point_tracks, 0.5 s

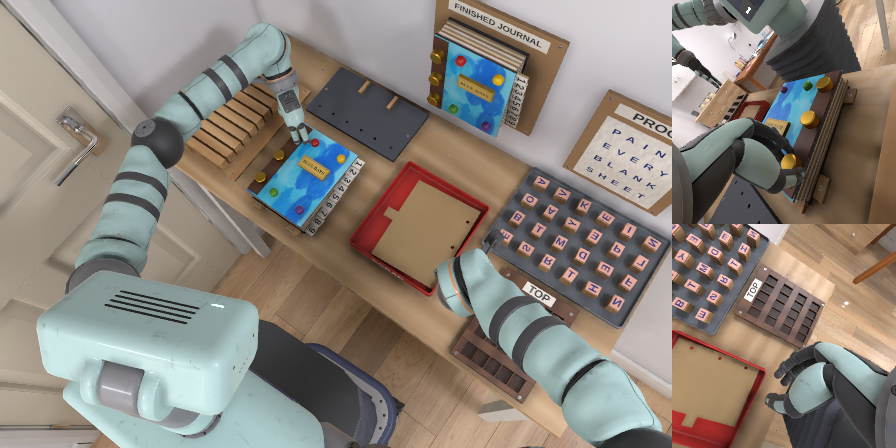R 180 97 876, -29 -28 91, 47 79 39, 20, tips 13 23 104, 20 56 105, 5 56 105. L -84 -198 1137, 12 36 93, -41 -83 38, 20, tips 17 -22 104, 20 -55 104, 4 -56 104. Base. Camera 1029, -12 -36 -92
0: (480.7, 311.4, 0.766)
1: (437.1, 271.3, 0.868)
2: (446.4, 289.0, 0.883)
3: (0.013, 0.023, 0.104)
4: (0.020, 0.056, 0.105)
5: (0.005, 0.056, 0.105)
10: (285.4, 101.1, 1.026)
11: (293.1, 125.7, 1.144)
12: (300.3, 139.9, 1.129)
13: (0.017, -0.022, 0.104)
14: (0.020, -0.055, 0.104)
15: (0.004, -0.056, 0.104)
base: (0.000, 0.000, 0.000)

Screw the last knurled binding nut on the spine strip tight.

0: (481.1, 311.4, 0.766)
1: (437.4, 271.3, 0.868)
2: (446.7, 289.1, 0.884)
10: (285.7, 101.0, 1.025)
11: (288.1, 128.1, 1.144)
12: (306.0, 137.7, 1.129)
13: (0.013, -0.019, 0.104)
14: (0.020, -0.062, 0.105)
15: (0.005, -0.059, 0.105)
